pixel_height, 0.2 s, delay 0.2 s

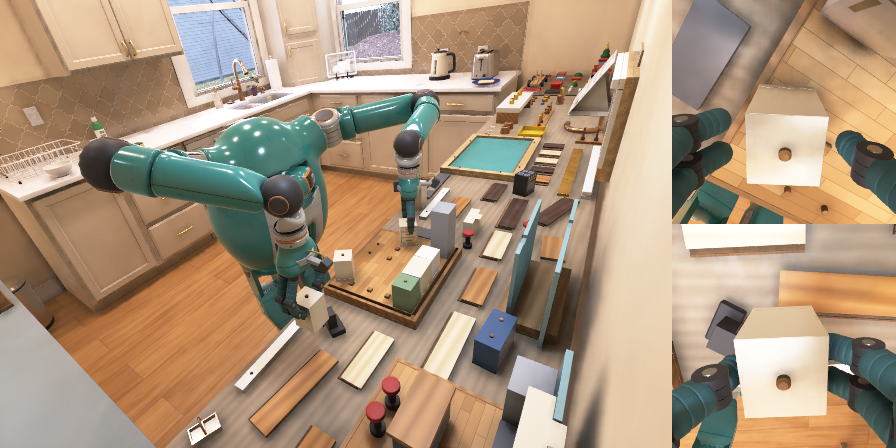R -121 476 518, 0 100 0, -58 0 -81, 43, tips 0 -30 145, 12 29 146, -12 29 146. L 146 538 880, -1 100 1, -10 1 -99, 65, tips 0 41 145, 12 -40 147, -12 -40 146. Base. Camera 639, -7 51 86, 99 13 0

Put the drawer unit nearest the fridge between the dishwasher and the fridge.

R307300163500500500485t500515496i500486497m500486497 L409223091500500500486t500493500i500506500m500506500 B500500500
